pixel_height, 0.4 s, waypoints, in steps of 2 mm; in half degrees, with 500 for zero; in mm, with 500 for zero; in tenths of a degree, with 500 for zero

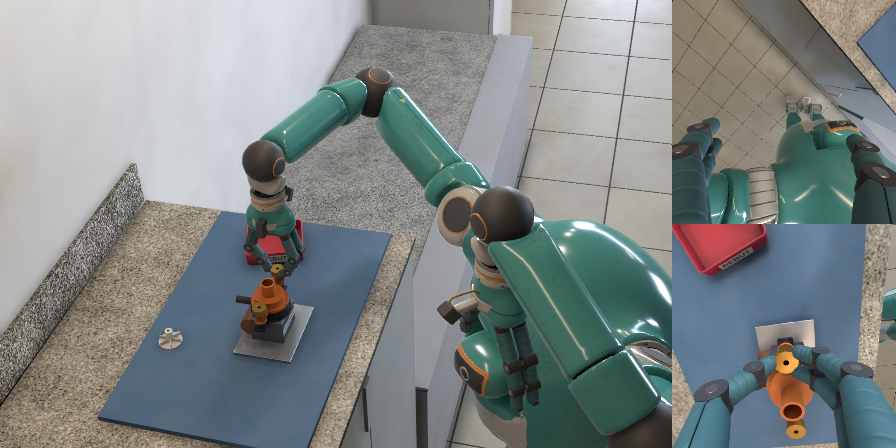R -186 1239 1450, -1 100 0, 94 1 -35, 15, tips 0 -16 145, 12 16 146, -12 15 146. L 146 988 952, 0 100 0, -40 0 92, 126, tips 0 75 145, 12 -74 147, -12 -74 147. Base. Camera 2288, -4 62 78, 100 6 0

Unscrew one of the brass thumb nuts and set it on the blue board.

R276264526500396500486t500513494i500491497m500490496 L495358650 B500500500
